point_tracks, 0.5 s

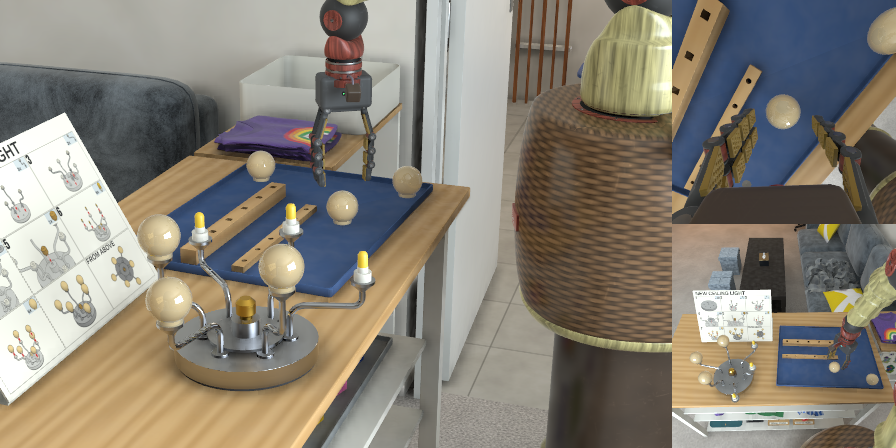R 13 -94 2004, 0 93 36, 97 -8 22, 74. Base. Camera 1602, 0 -93 -36
0: (342.5, 105.5, 1.961)
1: (316.7, 172.5, 1.994)
2: (367.5, 168.7, 2.014)
base: (0.000, 0.000, 0.000)

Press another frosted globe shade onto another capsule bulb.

0: (342.5, 116.5, 1.966)
1: (316.8, 183.2, 1.999)
2: (367.4, 179.3, 2.020)
